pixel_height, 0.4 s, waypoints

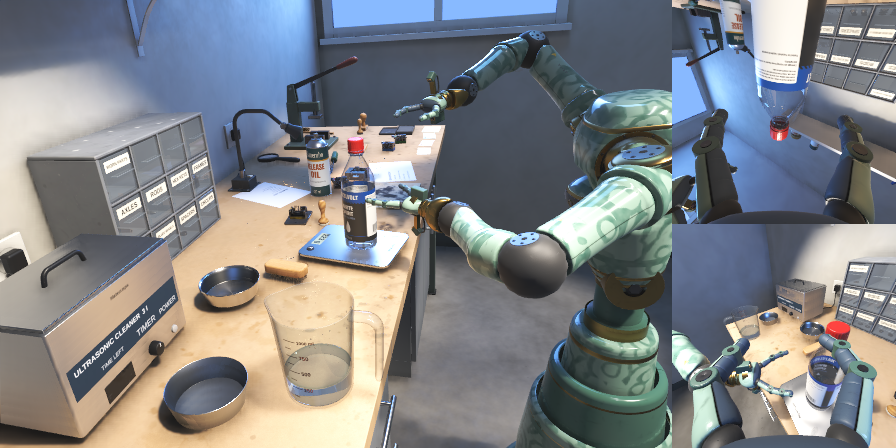R 135 213 994, -76 14 -64, -64 1 77, 55, tips 0 -33 96, 0 33 97. L 78 357 941, -67 -7 74, -74 2 -67, 83, tips 0 49 96, 0 -50 96. Camera 519, -3 41 91, 100 7 0

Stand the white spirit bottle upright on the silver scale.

done
